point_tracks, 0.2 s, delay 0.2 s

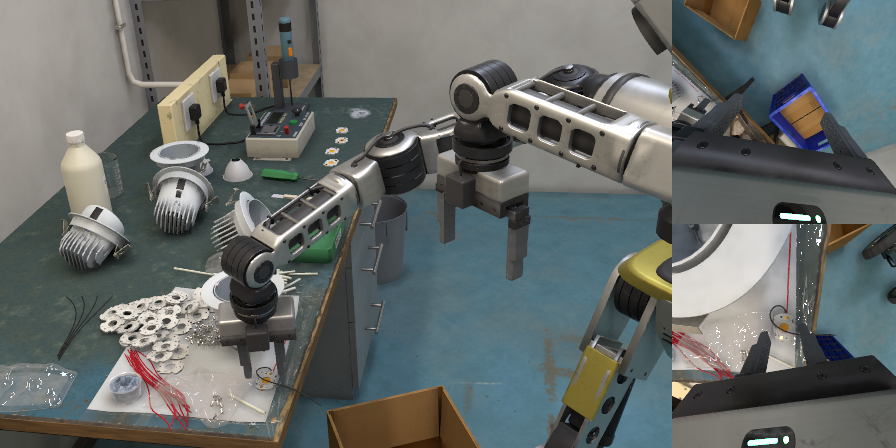R -111 223 1233, 5 81 58, 100 -9 4, 40. L 181 33 1001, 6 88 46, 57 35 -74, 110. Camera 796, -6 -88 -46
0: (254.8, 308.4, 1.163)
1: (244.0, 368.1, 1.232)
2: (282.6, 364.4, 1.234)
10: (480.9, 161.5, 0.945)
11: (516.4, 269.5, 0.952)
12: (443.9, 230.5, 1.049)

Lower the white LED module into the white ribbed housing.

0: (256.2, 320.2, 1.175)
1: (245.2, 378.8, 1.244)
2: (283.4, 375.0, 1.246)
10: (481.0, 161.4, 0.945)
11: (516.4, 269.4, 0.952)
12: (444.0, 230.4, 1.049)
